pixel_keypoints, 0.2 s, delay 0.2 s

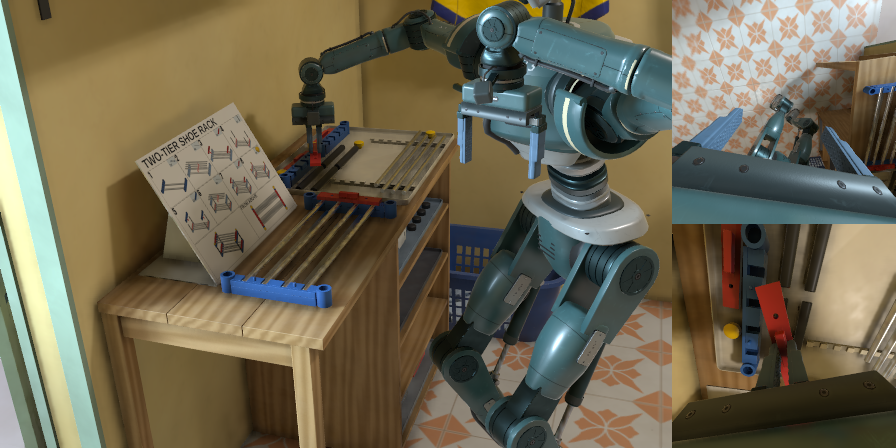R -56 -203 2096, 4 91 42, 100 -5 1, 11. L 251 -96 1207, 6 90 42, -74 -24 62, 110. Base. Camera 784, -5 -91 -42

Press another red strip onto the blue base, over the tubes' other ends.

R476338454476406454483405456 L663293500
